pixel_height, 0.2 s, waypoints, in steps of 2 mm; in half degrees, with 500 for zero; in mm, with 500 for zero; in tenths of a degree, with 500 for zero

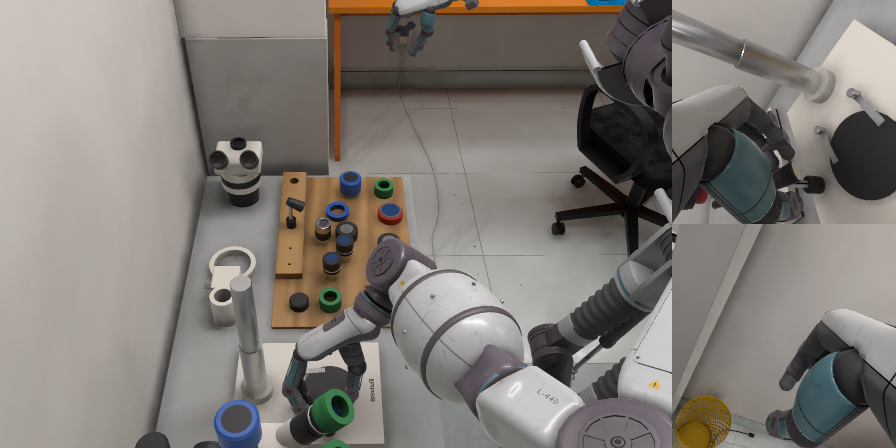R 163 840 1470, -18 98 3, -97 -18 16, 15, tips 22 33 154, 23 83 155, 9 55 93. L -17 953 558, 2 86 -51, 100 3 9, 38, tips 21 -28 153, 33 -87 155, 9 -86 154. Base. Camera 1893, 0 70 71, 100 0 0

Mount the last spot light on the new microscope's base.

R402046527500500500501t500500500i500500500m500500500 L326402470500500500502t500501500i500499500m500498500 B500500500
